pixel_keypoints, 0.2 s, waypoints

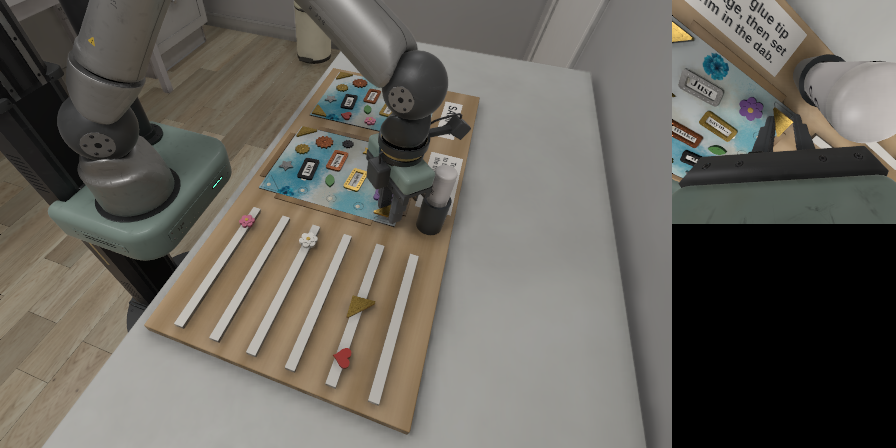R 91 -26 607, -1 62 78, 42 71 -56, 25. Camera 503, 1 -63 -78

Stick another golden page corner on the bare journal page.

R565392501548463499560487504
